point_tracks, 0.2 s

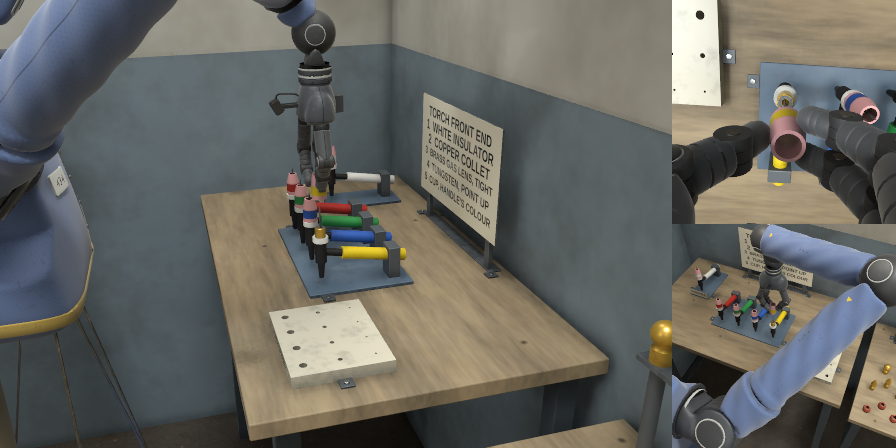R -33 -88 1236, 2 93 37, -25 -36 90, 17, tips 0 -21 176, 15 18 178, -15 19 178. Base. Camera 611, -2 -93 -37
0: (315.5, 113.4, 1.191)
1: (320.0, 179.3, 1.220)
2: (315.5, 173.6, 1.253)
3: (0.000, -0.021, 0.176)
4: (0.015, 0.018, 0.178)
5: (-0.015, 0.019, 0.178)
base: (0.000, 0.000, 0.000)

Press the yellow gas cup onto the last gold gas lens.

0: (317.4, 126.9, 1.198)
1: (319.5, 190.7, 1.235)
2: (317.0, 187.2, 1.253)
3: (0.000, 0.000, 0.167)
4: (0.015, 0.000, 0.171)
5: (-0.015, 0.003, 0.172)
